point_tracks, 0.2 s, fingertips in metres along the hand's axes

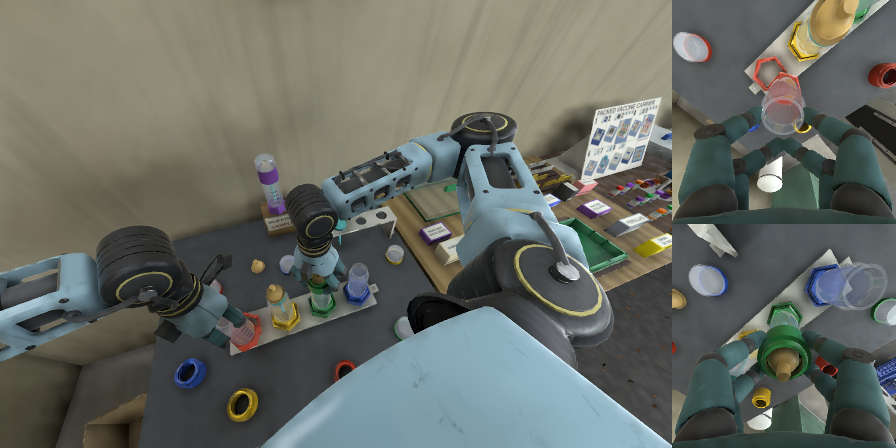R -39 126 512, 0 65 76, 94 27 -23, 35, tips 19 -25 130, 19 26 131, -19 26 131, -19 -25 131. L -214 190 412, 0 66 75, 93 27 -24, 34, tips 19 24 130, 19 -26 131, -19 -6 126, -19 6 126. Base. Camera 629, 0 -65 -76
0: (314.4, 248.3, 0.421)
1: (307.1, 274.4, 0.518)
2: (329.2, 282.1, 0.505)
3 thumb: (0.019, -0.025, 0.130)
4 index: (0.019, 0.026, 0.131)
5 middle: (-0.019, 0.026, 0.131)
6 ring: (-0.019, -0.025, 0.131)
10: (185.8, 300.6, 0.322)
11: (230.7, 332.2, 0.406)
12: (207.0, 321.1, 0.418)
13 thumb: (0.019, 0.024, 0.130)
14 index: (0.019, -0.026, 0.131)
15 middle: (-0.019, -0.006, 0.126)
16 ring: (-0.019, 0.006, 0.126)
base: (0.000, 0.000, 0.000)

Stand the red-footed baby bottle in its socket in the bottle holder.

0: (314.6, 249.0, 0.422)
1: (310.2, 275.8, 0.518)
2: (326.2, 281.5, 0.509)
3 thumb: (0.018, -0.009, 0.125)
4 index: (0.020, -0.001, 0.121)
5 middle: (-0.018, -0.001, 0.121)
6 ring: (-0.018, 0.000, 0.122)
10: (174.6, 288.3, 0.335)
11: (213.4, 323.6, 0.417)
12: (204.0, 308.8, 0.435)
13 thumb: (0.019, 0.005, 0.124)
14 index: (0.019, 0.003, 0.120)
15 middle: (-0.019, 0.001, 0.123)
16 ring: (-0.019, -0.001, 0.123)
